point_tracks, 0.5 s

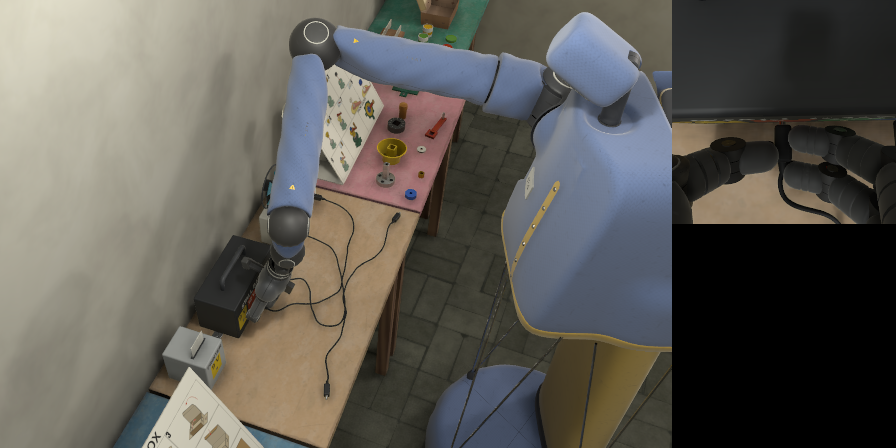R -184 202 1812, -30 55 78, 41 -66 62, 5, tips 0 -16 159, 15 13 162, -15 11 160. Base. Camera 1501, 0 -69 -73
0: (271.6, 281.1, 1.718)
1: (258.0, 308.4, 1.804)
2: (262.8, 300.9, 1.819)
3: (0.000, -0.016, 0.159)
4: (0.015, 0.013, 0.162)
5: (-0.015, 0.011, 0.160)
base: (0.000, 0.000, 0.000)

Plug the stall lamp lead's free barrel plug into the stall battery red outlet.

0: (267.9, 279.8, 1.720)
1: (254.9, 306.3, 1.808)
2: (258.8, 300.4, 1.820)
3: (0.000, 0.000, 0.149)
4: (0.015, -0.002, 0.153)
5: (-0.015, -0.001, 0.153)
